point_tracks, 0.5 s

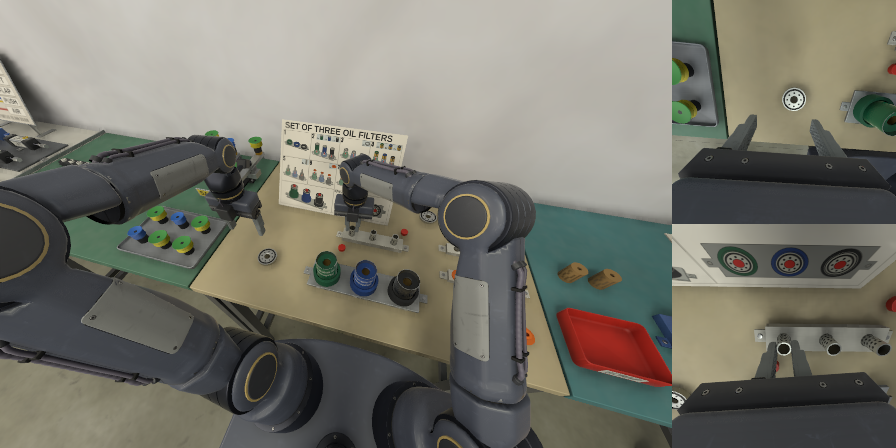R 53 11 728, 0 64 77, 99 12 -10, 19. L -241 9 604, 0 64 77, 97 19 -16, 77. Base. Camera 621, 0 -64 -77
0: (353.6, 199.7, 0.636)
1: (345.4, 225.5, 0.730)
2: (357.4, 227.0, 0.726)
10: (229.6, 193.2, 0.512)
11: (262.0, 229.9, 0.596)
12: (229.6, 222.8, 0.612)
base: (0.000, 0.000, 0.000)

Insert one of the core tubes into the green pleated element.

0: (351.5, 191.2, 0.588)
1: (344.3, 220.2, 0.682)
2: (354.4, 221.4, 0.679)
10: (229.7, 193.2, 0.512)
11: (262.0, 229.9, 0.596)
12: (229.6, 222.8, 0.612)
